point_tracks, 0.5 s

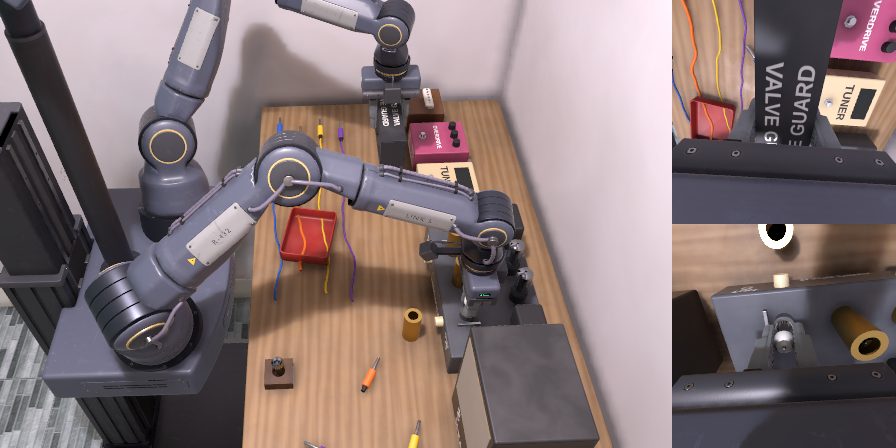R 236 141 1147, 1 66 75, -4 -75 66, 20. L 107 -213 1335, 1 66 75, 100 -4 2, 49. Base. Camera 1050, -1 -66 -75
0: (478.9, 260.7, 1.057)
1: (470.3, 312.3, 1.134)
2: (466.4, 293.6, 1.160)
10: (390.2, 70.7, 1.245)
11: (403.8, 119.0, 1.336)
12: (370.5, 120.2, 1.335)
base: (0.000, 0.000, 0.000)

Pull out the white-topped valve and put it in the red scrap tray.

0: (480.0, 253.1, 1.044)
1: (470.4, 301.1, 1.126)
2: (468.4, 291.7, 1.140)
10: (390.0, 70.6, 1.245)
11: (401.3, 119.0, 1.335)
12: (372.9, 119.9, 1.334)
